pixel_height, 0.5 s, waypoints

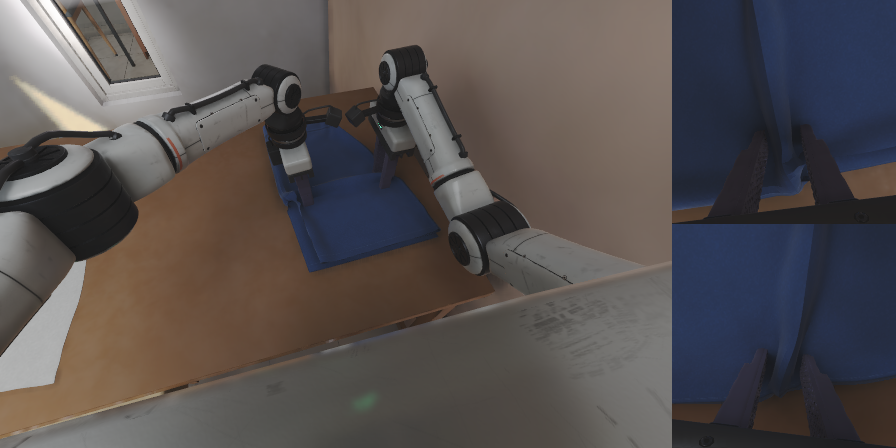R 109 516 470, 0 100 0, -28 0 96, 36. L -70 515 417, 8 100 3, 28 0 -96, 35. Base. Head -14 57. Camera 677, 0 84 54, 100 0 0

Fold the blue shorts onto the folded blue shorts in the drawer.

R380177156500500500496 L305194155499500500496 B500500500
